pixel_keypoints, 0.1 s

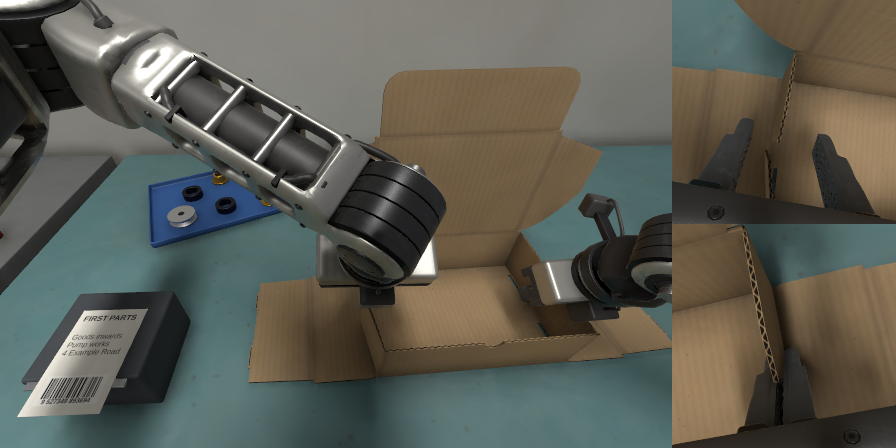R 290 103 462, -4 36 93, 100 -6 6, 2. L 43 69 400, 5 34 94, 100 -3 -4, 50. Base. Head 12 42. Camera 407, 0 -74 -67

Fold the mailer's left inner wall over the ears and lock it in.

R756579506686603505698602504 L494484449535542450479547462 B500500500
